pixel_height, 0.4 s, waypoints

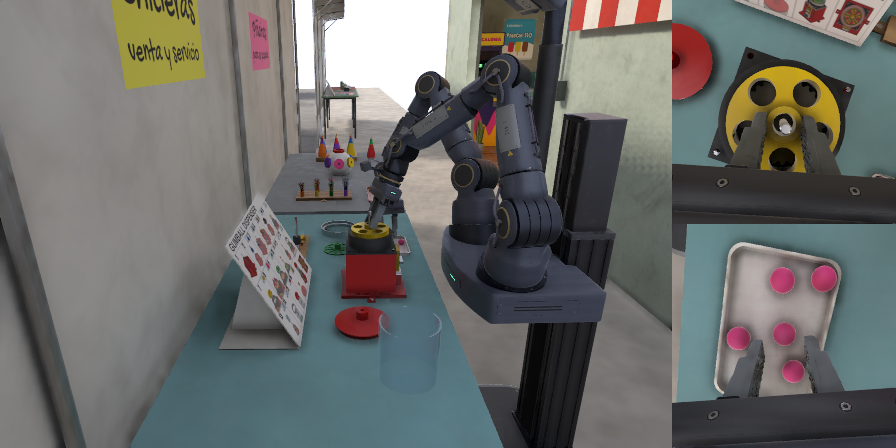R 175 593 1513, 5 98 -20, -97 0 -26, 36. L 92 442 1224, -39 91 -10, -24 1 97, 30. Base. Camera 641, -1 34 94, 100 2 0

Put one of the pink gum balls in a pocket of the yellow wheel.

R387233048 L370222197500501500471 B500500500
